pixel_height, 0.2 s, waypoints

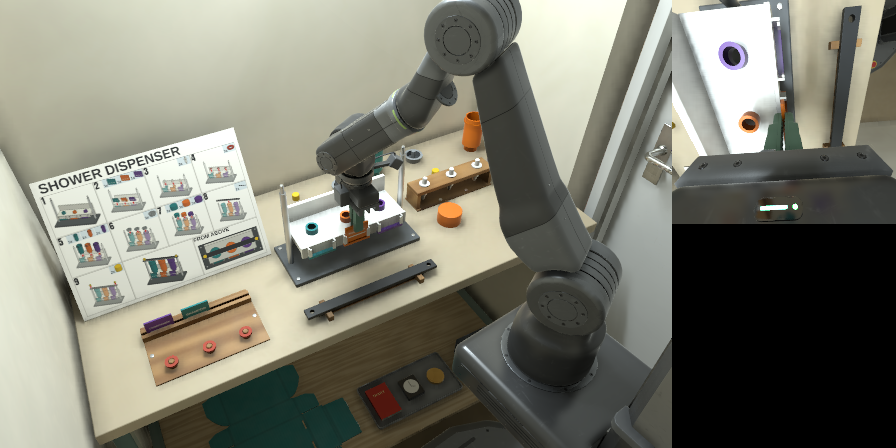R 20 803 884, 0 100 0, 44 0 -90, 3. Base. Camera 907, -2 67 74, 100 3 0

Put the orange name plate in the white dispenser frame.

R356223104500500501511 B501501500
